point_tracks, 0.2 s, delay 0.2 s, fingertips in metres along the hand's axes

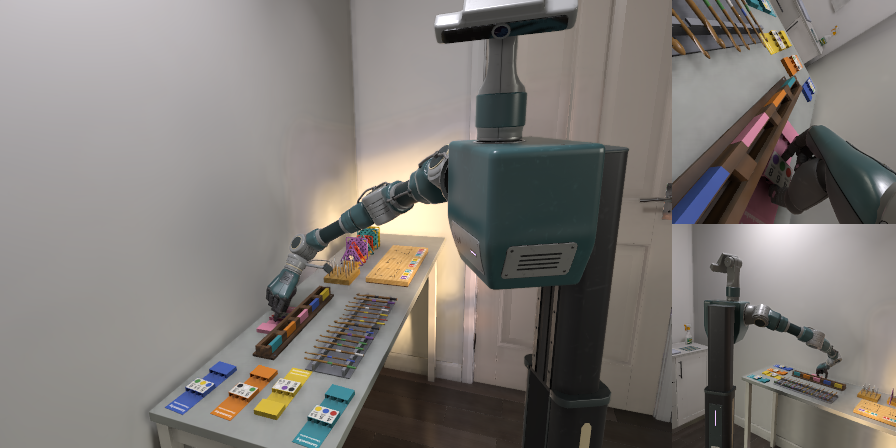R -175 283 1315, -25 90 36, -35 26 -90, 22, tips 15 21 124, 15 72 126, 6 44 67, -10 41 59, -21 41 54. Base. Camera 625, -5 -96 -26
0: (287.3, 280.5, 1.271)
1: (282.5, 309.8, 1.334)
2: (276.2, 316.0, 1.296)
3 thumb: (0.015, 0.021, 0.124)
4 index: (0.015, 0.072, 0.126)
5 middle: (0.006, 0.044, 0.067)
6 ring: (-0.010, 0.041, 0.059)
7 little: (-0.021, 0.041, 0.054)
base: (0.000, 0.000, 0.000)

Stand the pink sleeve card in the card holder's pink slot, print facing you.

0: (287.0, 277.9, 1.270)
1: (281.2, 308.4, 1.325)
2: (277.1, 312.3, 1.301)
3 thumb: (0.015, 0.025, 0.124)
4 index: (0.015, 0.067, 0.125)
7 little: (-0.021, 0.040, 0.055)
